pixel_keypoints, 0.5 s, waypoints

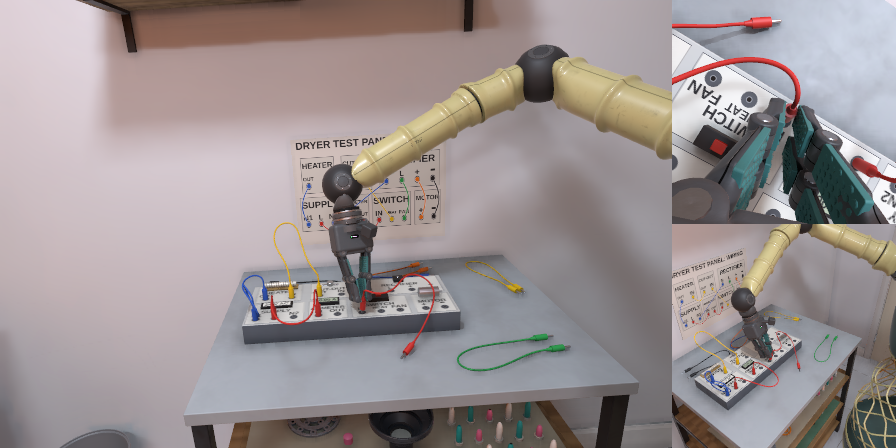R 49 144 910, 16 99 -5, -96 14 -25, 10. Camera 499, -6 -95 -30

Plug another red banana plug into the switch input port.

R518514464526595503517596506
